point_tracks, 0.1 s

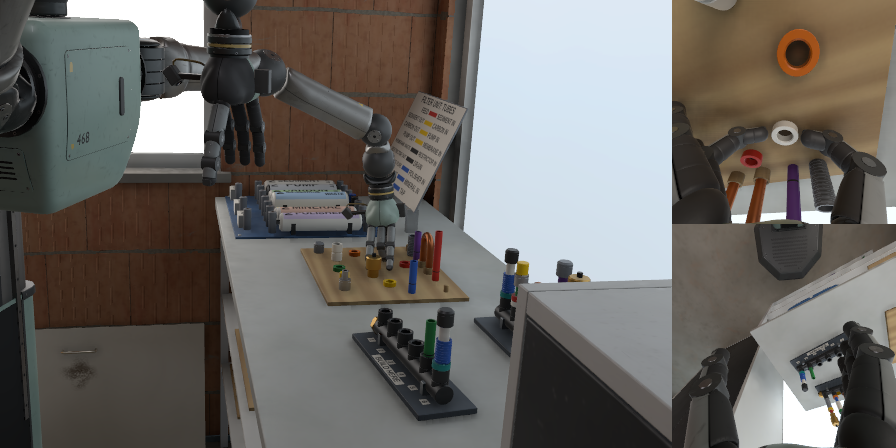R -149 -84 1075, -4 96 27, 20 -25 95, 126, tips 0 -75 145, 23 74 147, 0 74 147, -23 74 147. L 119 83 1830, 9 98 20, 21 -21 95, 33, tips 0 27 128, 23 -103 129, 0 -24 130, -23 -99 132. Base. Camera 573, 4 -96 -27
0: (228.2, 74.9, 1.043)
1: (208.8, 172.4, 1.006)
2: (243.9, 153.7, 1.144)
3: (0.000, -0.075, 0.145)
4: (0.023, 0.074, 0.147)
5: (0.000, 0.074, 0.147)
6: (-0.023, 0.074, 0.147)
10: (381.5, 208.2, 1.806)
11: (387.0, 255.1, 1.855)
12: (383.6, 260.9, 1.805)
13: (0.000, 0.027, 0.128)
14: (0.023, -0.103, 0.129)
15: (0.000, -0.024, 0.130)
16: (-0.023, -0.099, 0.132)
base: (0.000, 0.000, 0.000)

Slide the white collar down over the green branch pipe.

0: (228.6, 74.9, 1.043)
1: (209.3, 172.4, 1.006)
2: (244.3, 153.7, 1.144)
10: (381.4, 209.3, 1.807)
11: (386.6, 256.7, 1.851)
12: (383.6, 261.5, 1.808)
13: (0.000, 0.023, 0.129)
14: (0.023, -0.104, 0.128)
15: (0.000, -0.019, 0.130)
16: (-0.023, -0.103, 0.128)
